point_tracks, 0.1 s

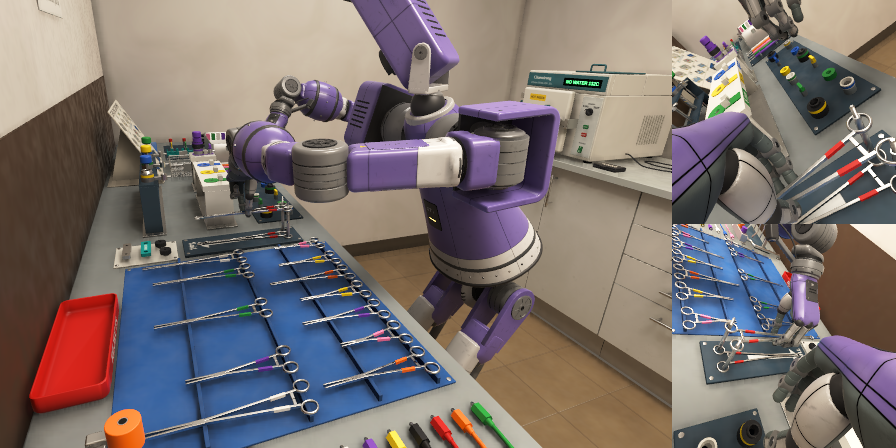R -178 -186 1250, -3 93 37, -39 33 -86, 28, tips 15 25 125, 24 68 125, 6 68 125, -10 40 66. L -229 -37 1090, -3 93 37, 38 35 -86, 12, tips 15 -31 124, 24 -60 125, 6 -57 125, -10 -43 56. Base. Camera 462, 3 -93 -37
0: (273.5, 118.6, 1.206)
1: (278.6, 158.5, 1.270)
2: (270.3, 161.8, 1.229)
3: (0.015, 0.025, 0.125)
4: (0.024, 0.068, 0.125)
5: (0.006, 0.068, 0.125)
6: (-0.010, 0.040, 0.066)
10: (243.8, 162.9, 1.045)
11: (247.2, 210.7, 1.076)
12: (244.8, 206.6, 1.104)
13: (0.015, -0.031, 0.124)
14: (0.024, -0.060, 0.125)
15: (0.006, -0.057, 0.125)
16: (-0.010, -0.043, 0.056)
base: (0.000, 0.000, 0.000)

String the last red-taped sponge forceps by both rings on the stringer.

0: (273.5, 118.6, 1.205)
1: (278.6, 158.4, 1.270)
2: (270.3, 161.7, 1.229)
3: (0.015, 0.025, 0.124)
10: (244.2, 169.5, 1.052)
11: (247.1, 216.0, 1.088)
12: (245.6, 213.4, 1.105)
13: (0.016, -0.042, 0.122)
14: (0.023, -0.055, 0.123)
15: (0.006, -0.052, 0.123)
